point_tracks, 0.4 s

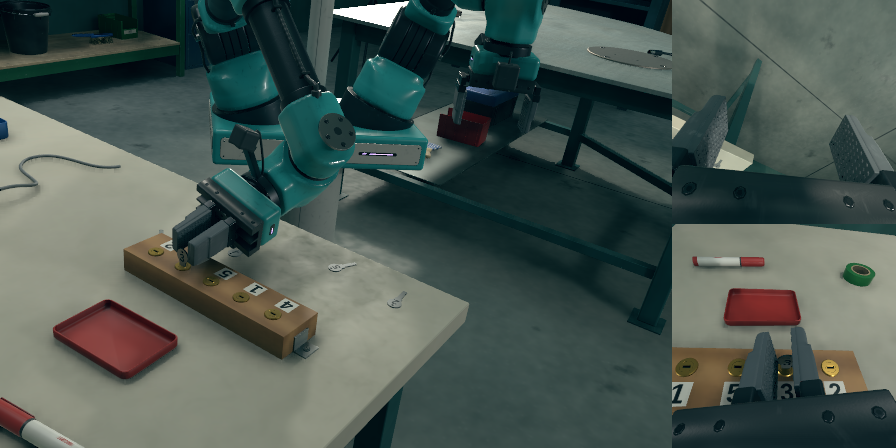R -169 21 746, -64 49 -59, -75 -58 32, 16. L 242 -166 1005, -12 88 45, 99 14 -1, 94. Camera 1289, 12 -88 -45
0: (262.2, 193.3, 0.817)
1: (200.1, 250.8, 0.740)
2: (179.0, 232.4, 0.751)
10: (508.1, 39.2, 0.951)
11: (526.2, 121.8, 1.005)
12: (453.7, 112.0, 1.006)

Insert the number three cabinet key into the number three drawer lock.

0: (262.1, 195.2, 0.818)
1: (203.3, 255.5, 0.740)
2: (176.0, 231.7, 0.754)
10: (508.2, 39.2, 0.951)
11: (526.2, 121.9, 1.005)
12: (453.7, 112.1, 1.006)
